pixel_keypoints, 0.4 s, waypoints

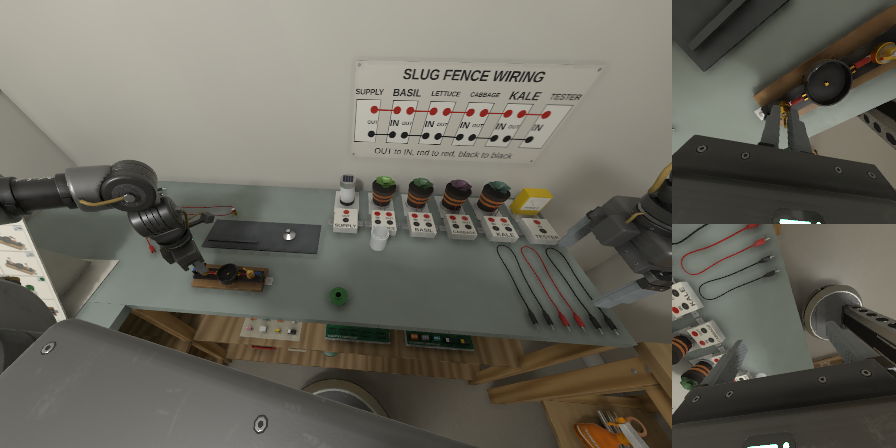R 436 78 392, 0 66 75, -18 74 -65, 110. L -382 121 635, 0 66 75, 65 57 -50, 12. Base. Camera 616, 0 -66 -75

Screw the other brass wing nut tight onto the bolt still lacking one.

R820497500 L343524500375562513354563487
